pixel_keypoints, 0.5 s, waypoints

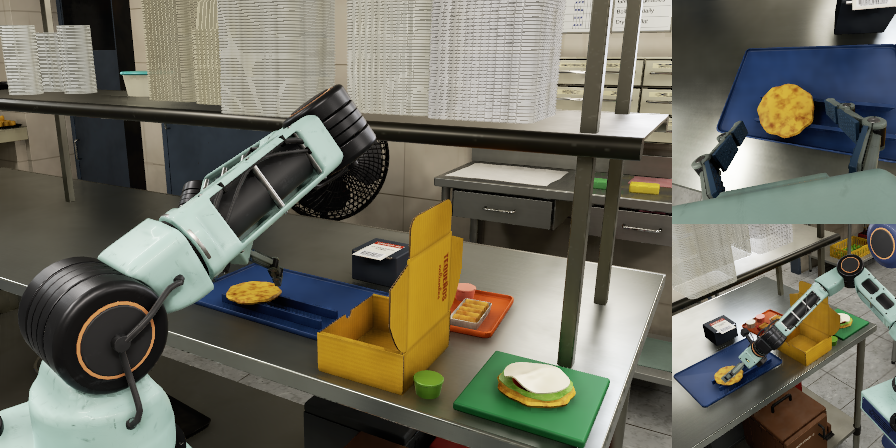R -184 110 1286, 16 50 85, 98 5 -21, 127. Base. Camera 532, -1 -96 -27

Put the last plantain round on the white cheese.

R401554540383589536452597536 B500500500
